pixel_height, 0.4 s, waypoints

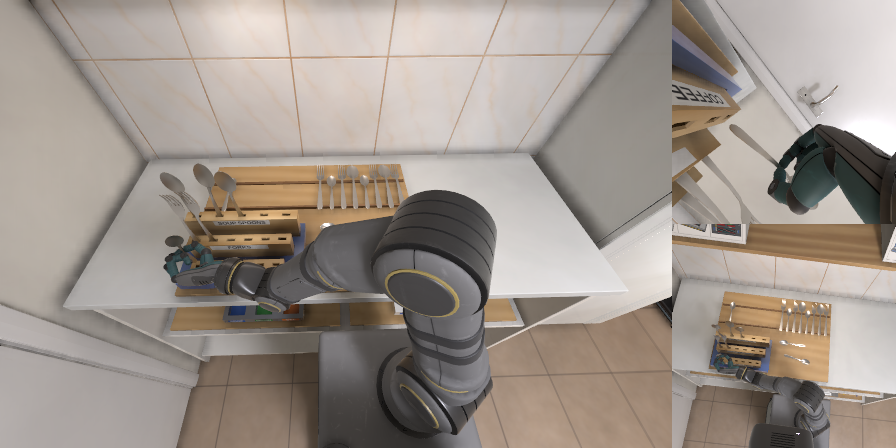R -302 436 271, -61 -8 79, -79 1 -61, 0, tips 15 31 90, 16 45 92, 6 37 55. Base. Head -2 53. Camera 595, 0 80 60, 100 0 0

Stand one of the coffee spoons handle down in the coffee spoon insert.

R179246159492539496501t500503499i500497498m500500500 B500499500
